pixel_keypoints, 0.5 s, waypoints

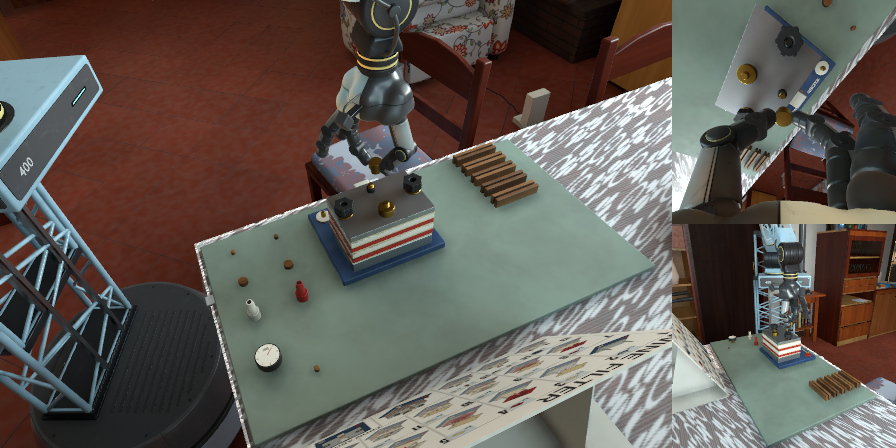R 69 -113 810, 5 66 75, -79 -43 43, 18, tips 0 -22 175, 30 95 177, 0 19 177, -30 95 176. Base. Camera 709, -9 -68 -73

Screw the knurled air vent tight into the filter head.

R534330499538422502527413494t500517493i500500500m500475489r500500500 B500500500
